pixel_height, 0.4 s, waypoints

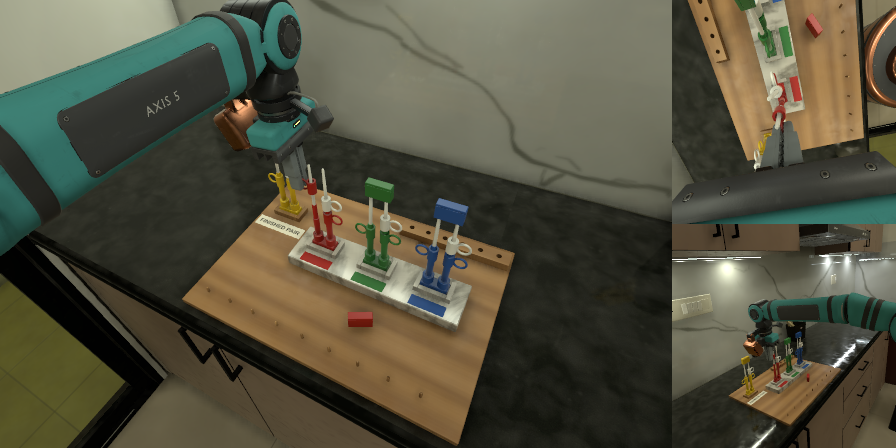R -85 403 486, 9 99 -5, -48 -1 -87, 3. Camera 587, -4 72 69, 100 6 0

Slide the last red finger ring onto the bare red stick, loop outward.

R301201136500500500497
